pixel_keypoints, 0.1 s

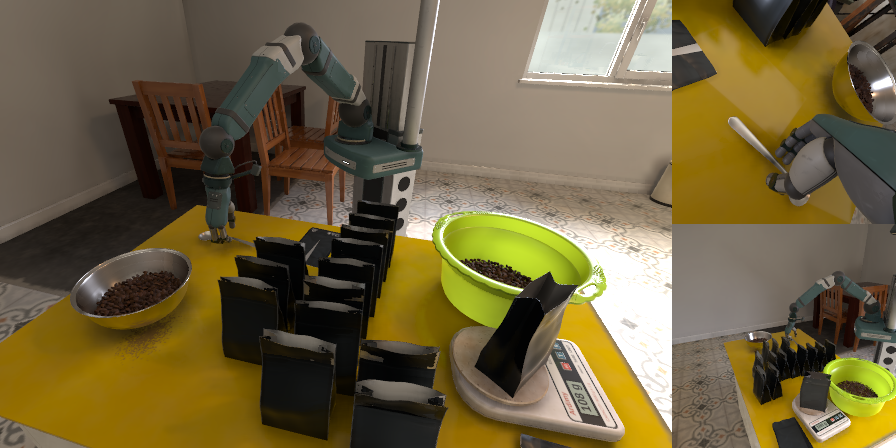R -285 19 849, -3 52 85, -18 84 -52, 25, tips 15 27 124, 21 67 125, 5 66 125. Camera 487, 3 -87 -50

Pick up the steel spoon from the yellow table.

R380474503396503500391521505t500499500m500499500
